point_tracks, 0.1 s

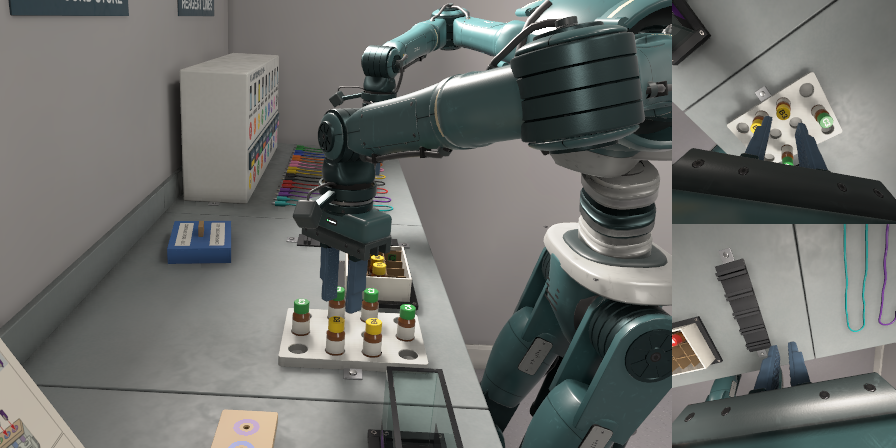R 78 -114 1236, -4 94 33, 3 -33 94, 13. L 7 93 778, -5 94 33, -69 -27 67, 34. Base. Camera 426, 5 -95 -32
0: (377.2, 107.6, 1.197)
1: (373.6, 168.9, 1.220)
2: (373.1, 165.0, 1.252)
10: (345.7, 206.1, 0.738)
11: (326.2, 288.2, 0.796)
12: (355.5, 302.8, 0.760)
base: (0.000, 0.000, 0.000)

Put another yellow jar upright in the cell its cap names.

0: (377.0, 107.7, 1.197)
1: (373.5, 169.0, 1.221)
2: (372.9, 165.1, 1.252)
10: (343.9, 210.9, 0.733)
11: (324.3, 293.4, 0.790)
12: (353.8, 308.3, 0.754)
